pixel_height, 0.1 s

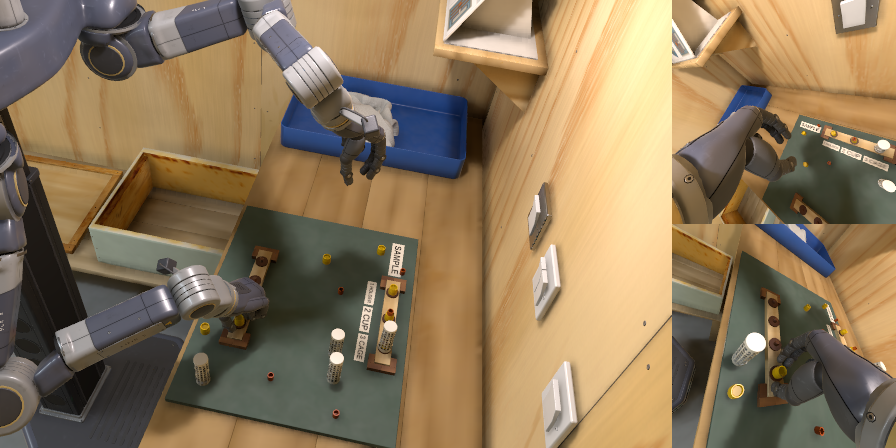R -96 952 667, 0 100 0, 60 0 80, 31, tips 14 24 125, 24 69 125, 6 69 126, -10 40 61, -22 40 56. L 104 662 785, -1 100 -9, -76 -6 -65, 28, tips 15 -25 124, 24 -68 125, 6 -69 125, -10 -40 66, -22 -39 60. Base. Camera 996, 7 71 70, 100 -10 0

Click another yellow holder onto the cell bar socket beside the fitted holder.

R239318044500500500499t500500500i500499500m500500499r500500504l500500502 L358174333500500500501t500500500i500500500m500499500r500500501l500500500 B500500500
